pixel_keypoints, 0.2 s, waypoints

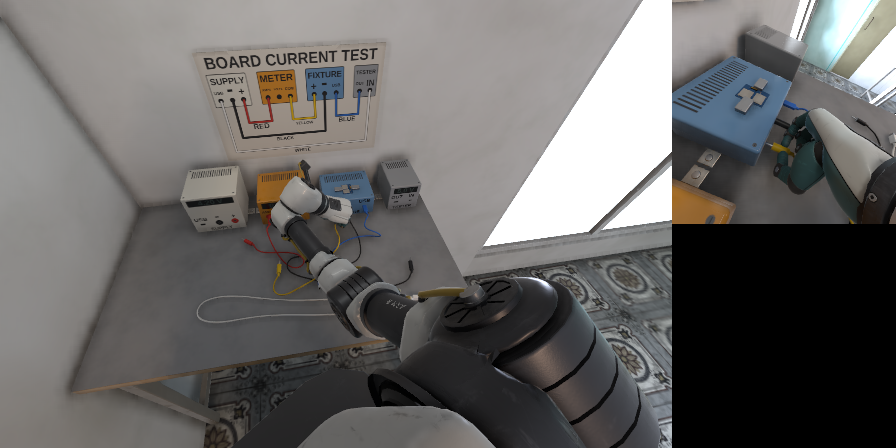R 1 -19 890, -6 40 92, 99 -10 11, 0, tips 18 35 106, 20 55 108, 6 45 63, -10 43 56, -22 42 51. Base. Head -40 49. Camera 685, 0 -66 -75

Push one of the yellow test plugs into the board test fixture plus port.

R502462500498490501502489500t503509496i501491494m500500500r500500500l500500500 B500500500
